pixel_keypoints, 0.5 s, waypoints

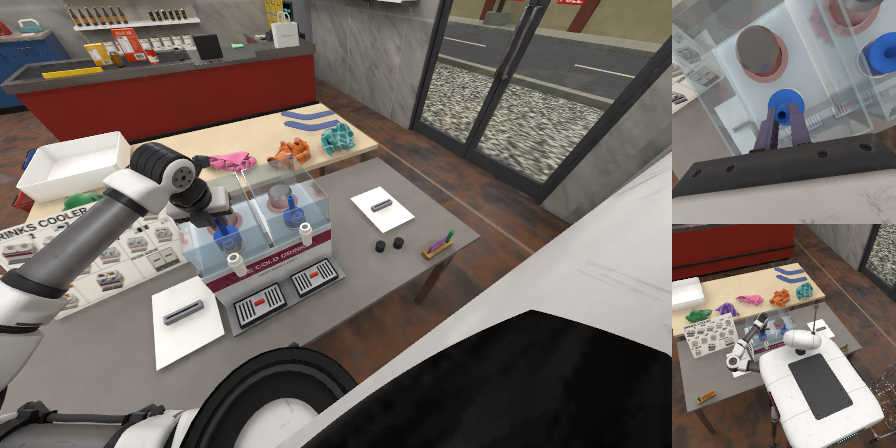R -296 -5 564, -10 38 92, 96 -19 18, 16. Base. Camera 742, 0 -67 -74

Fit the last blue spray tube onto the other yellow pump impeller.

R362469517380502517388500511 B500500500
